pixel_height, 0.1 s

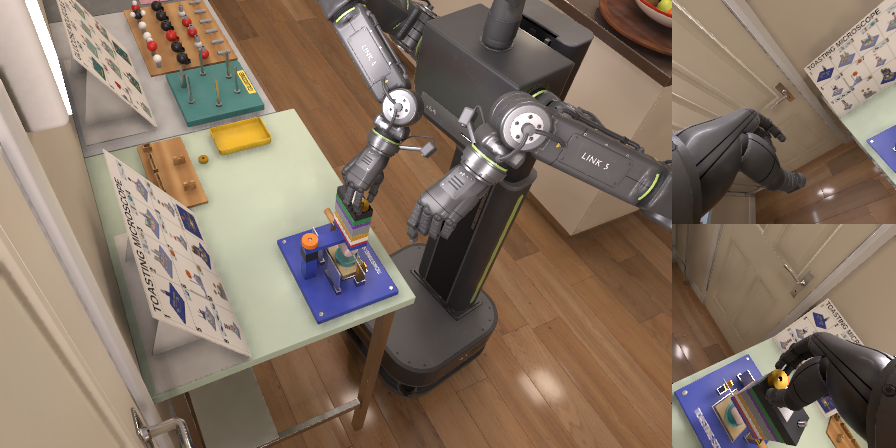R 104 796 728, 0 100 1, -70 1 -72, 26, tips 14 18 104, 20 57 105, 5 57 106, -9 36 47, -18 35 42. L 183 626 529, 0 100 0, 84 0 55, 33, tips 13 -8 105, 12 -70 105, 5 -37 62, -9 -34 56, -18 -32 50. Base. Camera 1046, 5 76 64, 100 -6 0

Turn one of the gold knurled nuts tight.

R362202251499431499504t499499500i500502500m500503500r500499502l500500502 L429227419500500500499t500500500i500500500m500500500r500500500l501500499 B500500500
